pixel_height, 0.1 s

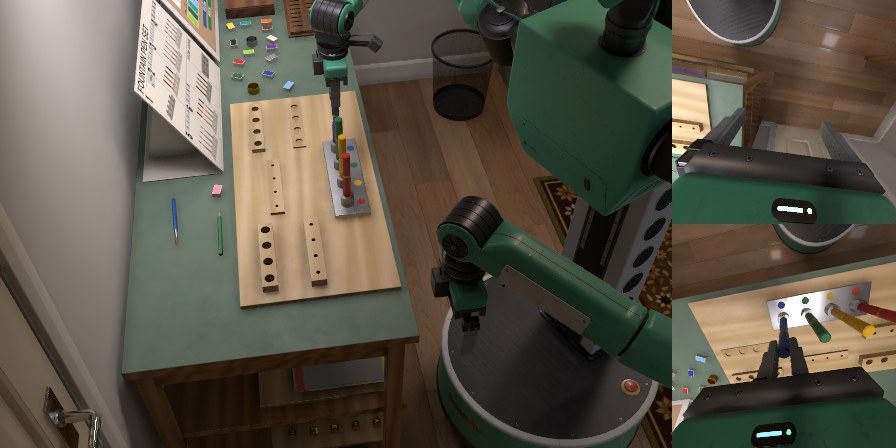R -41 1049 1352, -1 100 0, 13 0 -99, 16. L 157 986 702, 0 100 0, 13 0 -99, 110. Base. Camera 1230, -3 73 68, 100 4 0

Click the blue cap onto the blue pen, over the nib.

R334099176500500500492 L456316244 B500500500
